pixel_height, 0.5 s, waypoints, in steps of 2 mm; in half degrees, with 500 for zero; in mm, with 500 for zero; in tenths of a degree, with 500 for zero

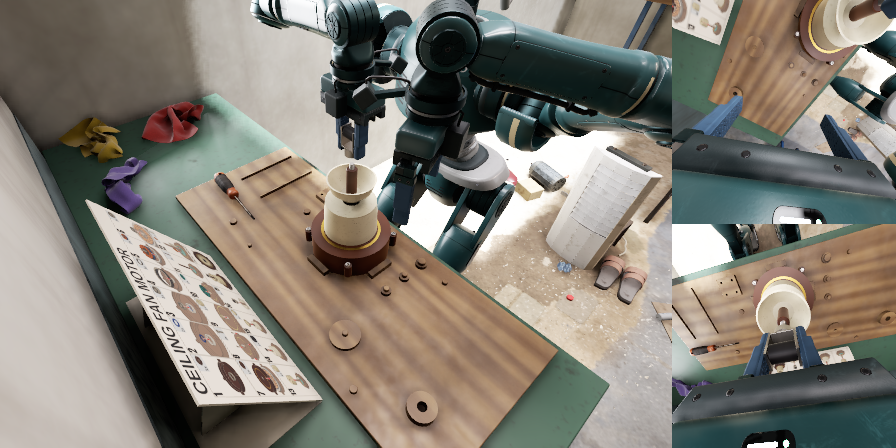R 24 379 575, 1 100 0, 64 -1 -77, 34. L 113 346 412, 0 100 1, 50 -1 87, 110. Base. Camera 1485, -1 71 71, 100 1 0

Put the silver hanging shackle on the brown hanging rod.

R351151547500500500488 L417189569 B500500500
